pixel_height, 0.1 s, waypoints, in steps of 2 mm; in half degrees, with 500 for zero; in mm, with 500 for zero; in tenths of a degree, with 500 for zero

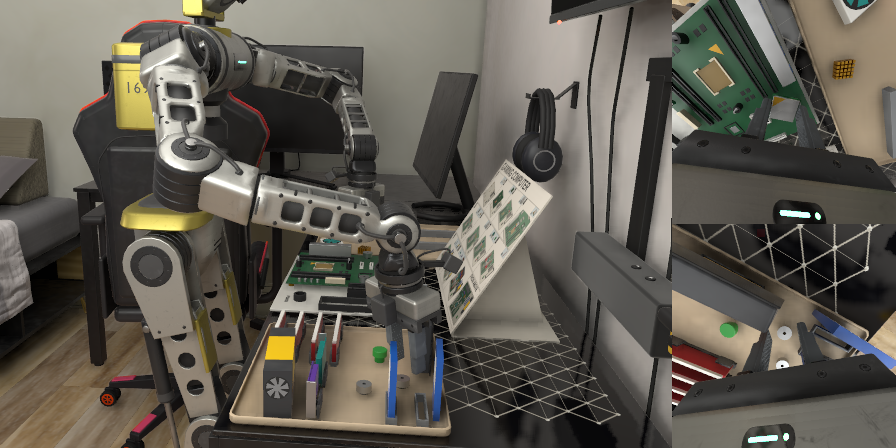R 116 419 843, 14 98 10, 57 0 -82, 36. L 66 390 1418, 0 100 0, 72 0 70, 35. Base. Camera 1228, 1 25 97, 100 -2 0

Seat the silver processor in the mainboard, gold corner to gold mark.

R406357405 L334240420500570501466 B500500500
